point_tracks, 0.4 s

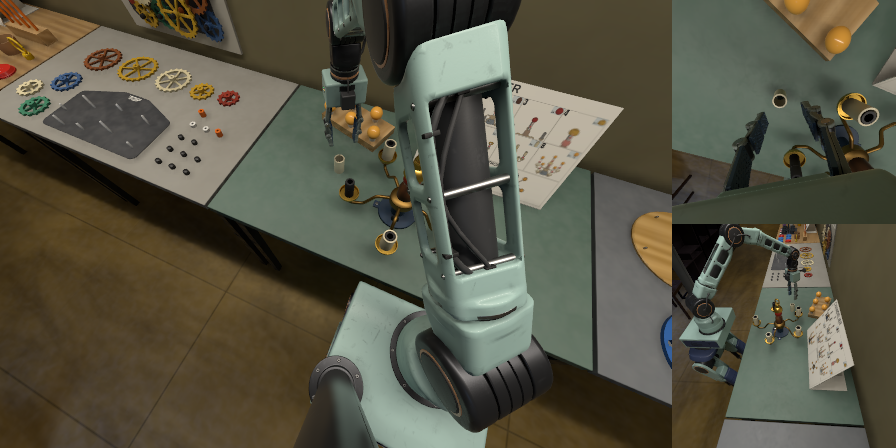R 20 -253 713, 1 44 90, 98 -18 8, 60. Base. Camera 682, 0 -44 -90
0: (342.9, 98.0, 0.605)
1: (328.3, 137.4, 0.710)
2: (355.6, 133.2, 0.716)
base: (0.000, 0.000, 0.000)

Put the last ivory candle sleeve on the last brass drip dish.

0: (339.5, 112.3, 0.644)
1: (326.0, 148.0, 0.747)
2: (351.6, 143.0, 0.756)
